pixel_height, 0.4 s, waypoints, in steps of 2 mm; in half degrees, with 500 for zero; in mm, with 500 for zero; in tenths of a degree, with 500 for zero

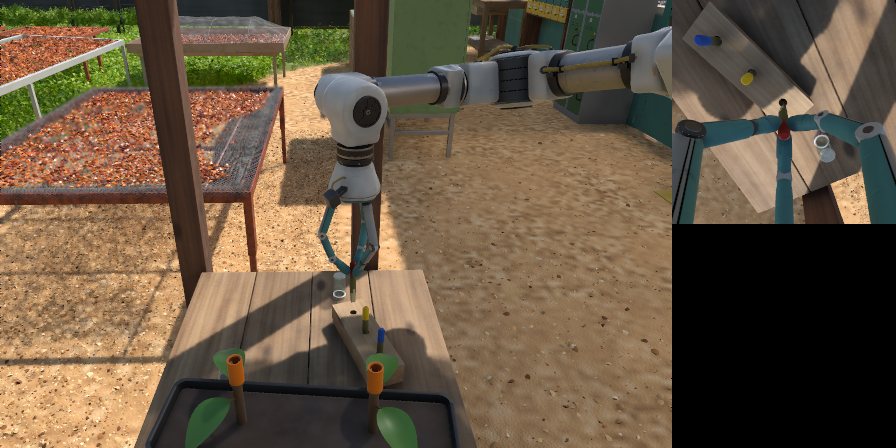R 29 494 764, 0 100 0, -55 0 83, 5, tips 0 -9 198, 8 5 198, -8 5 198. Base. Camera 1390, 0 47 88, 100 0 0

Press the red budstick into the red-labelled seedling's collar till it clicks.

R332258478501471501515t500519492i475485487m524485488 B500501500
